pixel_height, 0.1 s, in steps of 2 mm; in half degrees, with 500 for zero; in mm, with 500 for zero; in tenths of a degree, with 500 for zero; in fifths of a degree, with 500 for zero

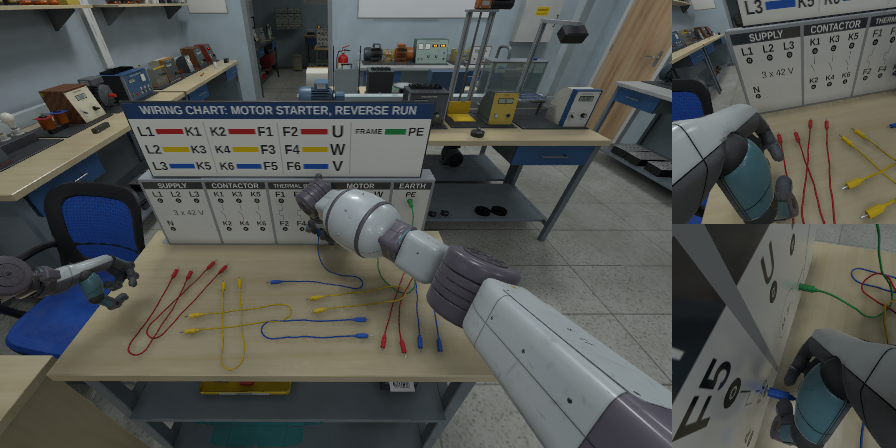R -60 646 760, -48 78 40, 85 53 0, 11, tips 24 36 133, 26 81 136, 8 55 93. L -544 608 482, 42 91 5, 9 1 -100, 13, tips 24 -35 133, 26 -82 136, 8 -54 93. Base. Head 0 38. Camera 1520, 0 62 79, 100 0 0

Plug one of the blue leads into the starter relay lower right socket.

R318235437500500500498t500500500i500497500m500500500 L129292456500500500499t500500500i500500500m500500500
